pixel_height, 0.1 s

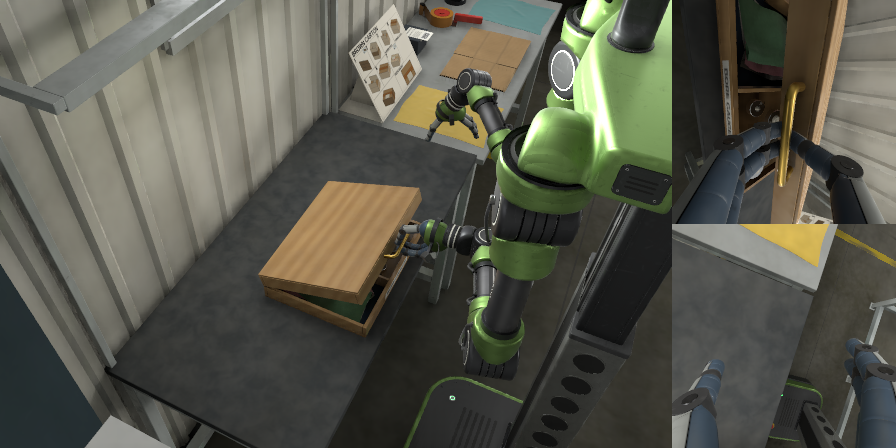R 368 1187 1518, 20 96 21, 98 -19 -5, 126, tips 0 -75 146, 12 74 146, -12 74 146. L 173 1191 1056, -67 67 33, -60 -74 30, 0, tips 0 9 145, 12 -4 145, -12 -3 145. Base. Camera 1357, 0 73 69, 100 0 0

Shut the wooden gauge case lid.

R451134171t500500500i500500500m500500500 L404250144501499501500t500490495i500507496m500508495 B500500500
